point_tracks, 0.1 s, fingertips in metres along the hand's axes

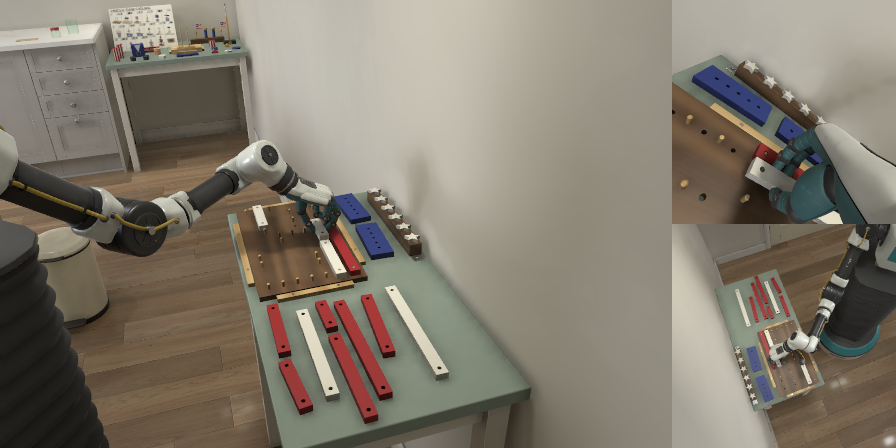R -38 4 1266, 13 85 51, 96 -23 16, 17, tips 14 30 124, 24 61 126, 6 62 125, -10 43 56, -22 42 51. Base. Camera 663, -4 -87 -49
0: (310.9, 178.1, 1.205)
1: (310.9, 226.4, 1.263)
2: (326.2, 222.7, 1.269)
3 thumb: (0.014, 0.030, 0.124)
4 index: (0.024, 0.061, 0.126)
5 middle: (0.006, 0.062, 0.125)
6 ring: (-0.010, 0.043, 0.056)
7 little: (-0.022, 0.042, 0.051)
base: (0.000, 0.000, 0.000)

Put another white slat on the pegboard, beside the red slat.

0: (311.1, 179.5, 1.206)
1: (314.2, 226.9, 1.266)
2: (323.2, 224.7, 1.269)
3 thumb: (0.016, 0.049, 0.118)
4 index: (0.022, 0.051, 0.122)
5 middle: (0.006, 0.053, 0.122)
7 little: (-0.021, 0.042, 0.051)
